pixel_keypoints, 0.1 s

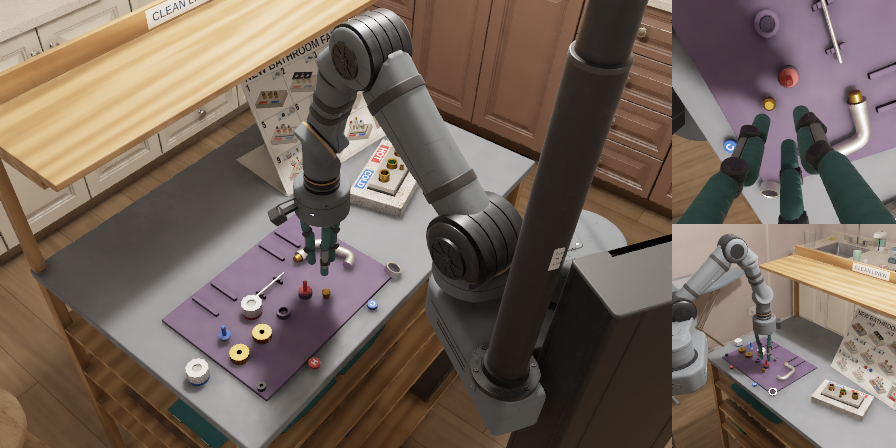R -26 71 1330, -1 71 70, -94 -24 23, 28. Base. Camera 1072, 0 -72 -70

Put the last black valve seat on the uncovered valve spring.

R468524468482596469458585470 B500500500
